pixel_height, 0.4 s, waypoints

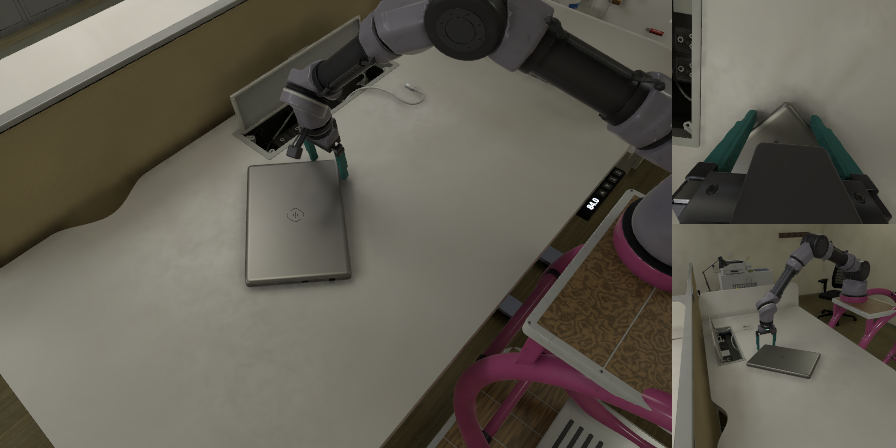R -31 901 878, 14 98 17, 77 0 -64, 80. Camera 922, -1 79 62, 100 2 0

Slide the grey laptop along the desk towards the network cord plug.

R306169021503480499500
